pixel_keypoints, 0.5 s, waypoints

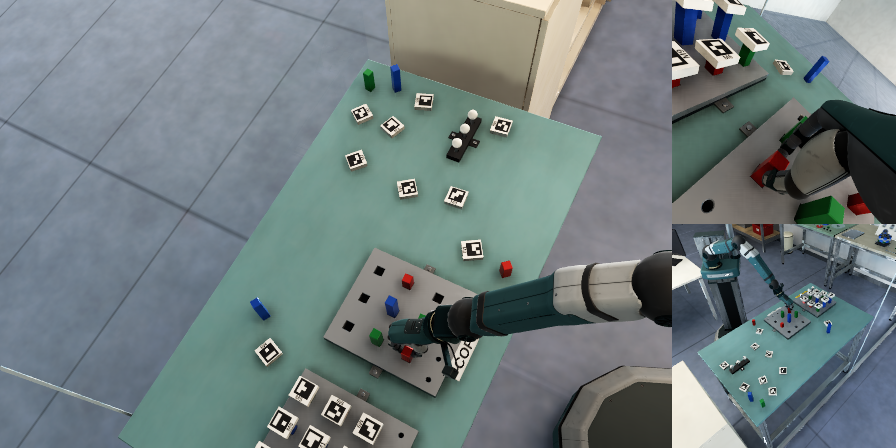R 152 271 1265, 11 55 83, -93 -24 28, 8, tips 16 31 125, 16 61 126, 6 45 62. Base. Camera 1322, -15 -45 -88

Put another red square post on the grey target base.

R569656509574691510565687508t502510498i500491498m500500500
